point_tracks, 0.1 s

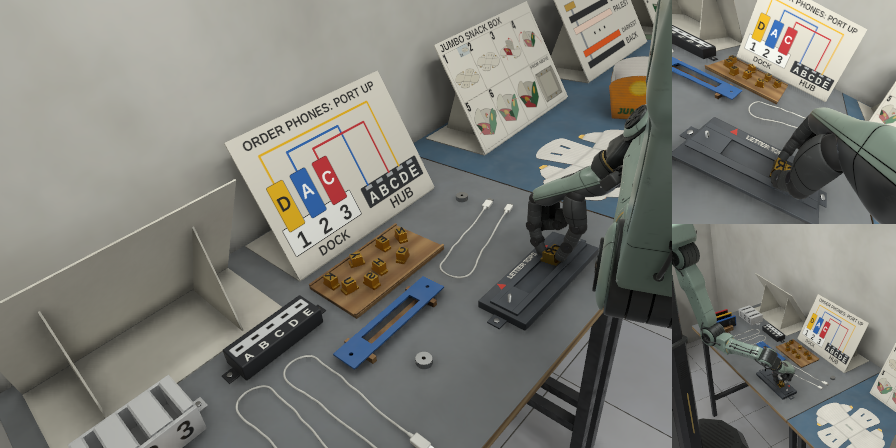R 384 44 939, 3 92 40, -64 -29 71, 7, tips 20 37 148, 21 73 150, 8 54 76, -13 51 67. Base. Camera 660, -14 -82 -56
0: (559.6, 183.9, 0.891)
1: (557.4, 249.9, 0.929)
2: (543.1, 244.9, 0.948)
3: (0.020, 0.037, 0.148)
4: (0.021, 0.073, 0.150)
5: (0.008, 0.054, 0.076)
6: (-0.013, 0.051, 0.067)
base: (0.000, 0.000, 0.000)

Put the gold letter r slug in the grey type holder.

0: (565.5, 186.5, 0.885)
1: (556.7, 250.7, 0.932)
2: (546.3, 246.4, 0.946)
3: (0.020, 0.047, 0.146)
4: (0.022, 0.064, 0.148)
6: (-0.013, 0.051, 0.068)
